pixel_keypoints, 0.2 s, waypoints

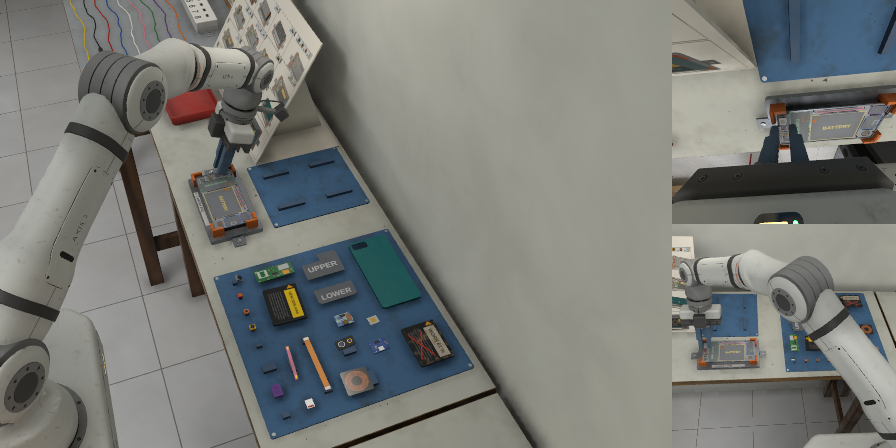R -234 -118 1408, -34 75 56, 37 66 -65, 13. Camera 965, 2 -70 -71

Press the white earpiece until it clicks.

R391340493385407498388419501
